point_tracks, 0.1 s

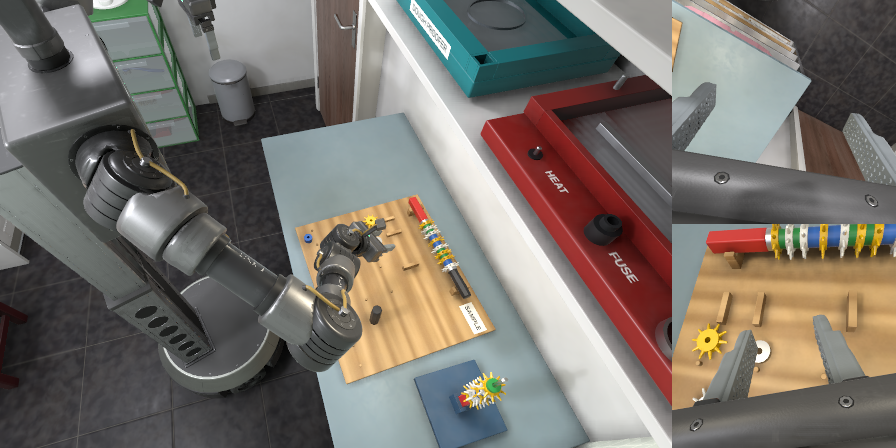R 138 46 1061, 62 0 78, 57 69 -45, 49. L -325 -453 923, -1 55 83, -54 -71 46, 110. Base. Camera 1017, 1 -55 -83
0: (359.2, 240.8, 0.967)
1: (375.7, 230.6, 1.077)
2: (390.8, 247.8, 1.045)
10: (189.4, -10.2, 0.823)
11: (195.3, 29.5, 0.953)
12: (214.9, 54.5, 0.893)
base: (0.000, 0.000, 0.000)

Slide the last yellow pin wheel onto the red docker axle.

0: (353.4, 229.4, 1.011)
1: (369.4, 220.3, 1.121)
2: (384.1, 236.2, 1.090)
10: (189.5, -10.1, 0.823)
11: (195.4, 29.5, 0.953)
12: (214.9, 54.5, 0.893)
